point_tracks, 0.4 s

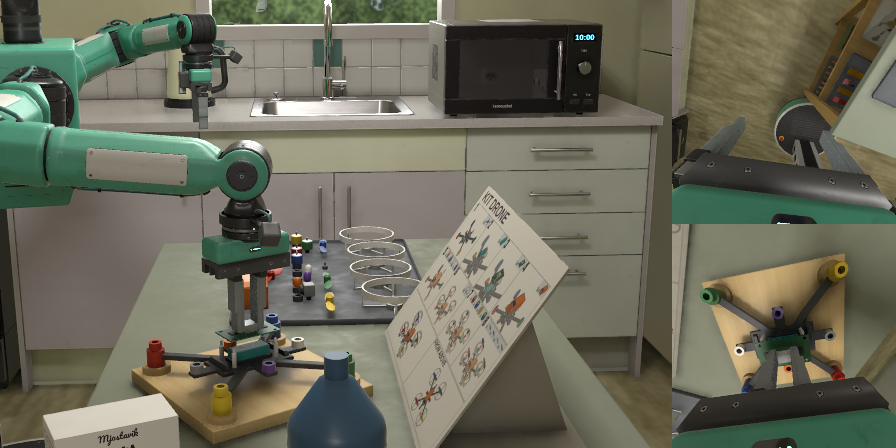R -120 131 1341, 0 97 24, -82 14 -56, 19. L -316 -241 2291, 0 97 24, 25 23 -94, 110. Base. Camera 1341, -1 -97 -24
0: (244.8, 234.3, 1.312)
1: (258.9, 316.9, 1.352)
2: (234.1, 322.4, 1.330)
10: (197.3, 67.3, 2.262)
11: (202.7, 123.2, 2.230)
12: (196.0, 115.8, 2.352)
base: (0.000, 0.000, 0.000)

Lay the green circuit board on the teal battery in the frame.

0: (245.1, 246.9, 1.316)
1: (257.5, 329.3, 1.354)
2: (236.5, 334.1, 1.336)
